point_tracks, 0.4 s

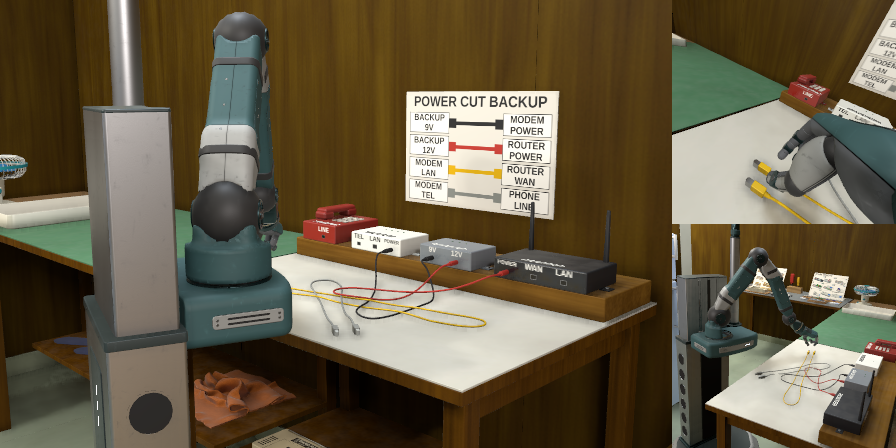R -184 79 1786, -33 84 44, 50 -23 83, 11, tips 15 28 124, 15 65 125, 6 43 74. Base. Camera 453, -1 -98 -17
0: (271.7, 213.5, 1.734)
1: (252.6, 258.3, 1.773)
2: (260.4, 254.7, 1.799)
3: (0.015, 0.028, 0.124)
4: (0.015, 0.065, 0.125)
5: (0.006, 0.043, 0.074)
base: (0.000, 0.000, 0.000)

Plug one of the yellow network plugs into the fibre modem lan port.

0: (269.0, 217.4, 1.731)
1: (250.9, 262.2, 1.772)
2: (258.4, 258.1, 1.798)
3: (0.016, 0.028, 0.125)
4: (0.016, 0.066, 0.125)
